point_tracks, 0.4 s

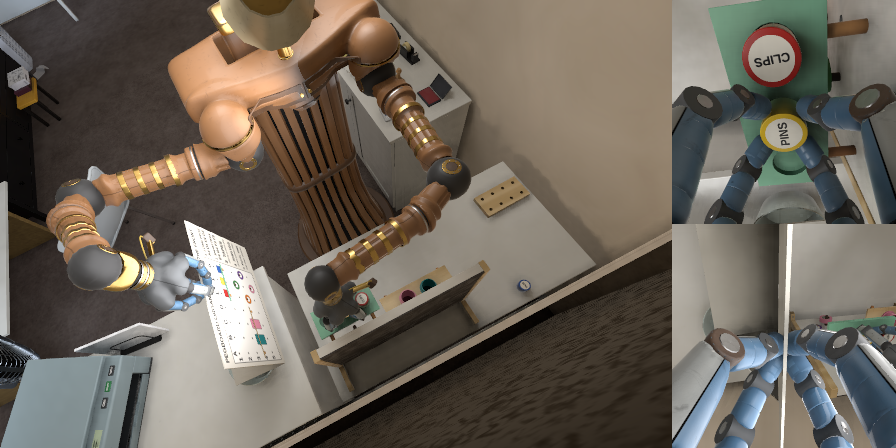R -335 161 868, 35 29 89, 89 18 -41, 3, tips 0 -10 178, 12 0 178, 0 12 178, -11 0 178. L 21 256 1027, 18 43 88, 88 33 -34, 36, tips 0 29 178, 29 0 178, 0 -27 179, -27 0 178. Base. Camera 2141, -17 -40 -90
0: (165.6, 279.4, 0.761)
1: (199.7, 285.3, 0.873)
2: (206.2, 287.6, 0.863)
3: (0.000, -0.010, 0.178)
4: (0.012, 0.000, 0.178)
5: (0.000, 0.012, 0.178)
6: (-0.011, 0.000, 0.178)
10: (334.5, 298.9, 0.921)
11: (350.3, 312.2, 1.017)
12: (333.6, 304.4, 1.037)
13: (0.000, 0.029, 0.178)
14: (0.029, 0.000, 0.178)
15: (0.000, -0.027, 0.179)
16: (-0.027, 0.000, 0.178)
base: (0.000, 0.000, 0.000)

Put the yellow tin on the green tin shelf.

0: (165.3, 279.3, 0.761)
1: (199.9, 285.3, 0.871)
2: (205.7, 287.3, 0.863)
3: (0.001, 0.006, 0.168)
4: (-0.007, -0.011, 0.165)
5: (-0.011, -0.008, 0.165)
6: (0.008, 0.007, 0.166)
10: (334.5, 298.9, 0.922)
11: (351.1, 312.5, 1.017)
12: (332.9, 304.0, 1.038)
13: (0.000, 0.032, 0.179)
14: (0.032, 0.000, 0.179)
15: (-0.001, -0.031, 0.179)
16: (-0.030, 0.000, 0.179)
